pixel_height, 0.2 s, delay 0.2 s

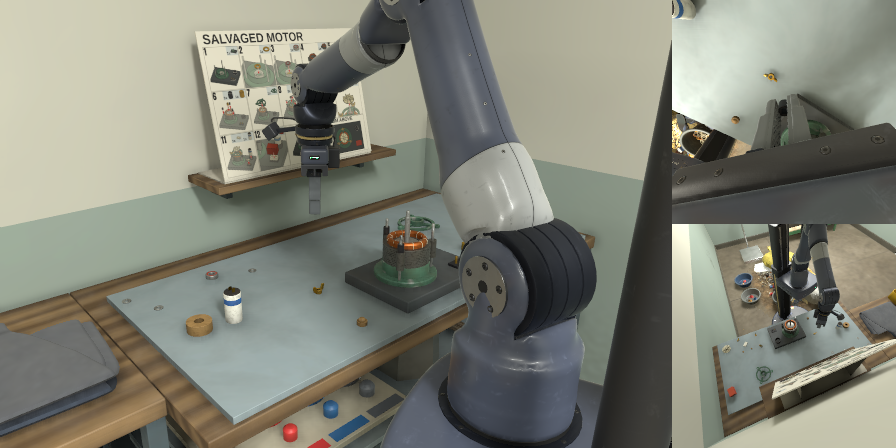R -41 334 990, -2 100 0, -2 0 100, 11. Base. Camera 514, 0 35 94, 100 0 0

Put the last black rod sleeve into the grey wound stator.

R361184219500500500489 B500500500
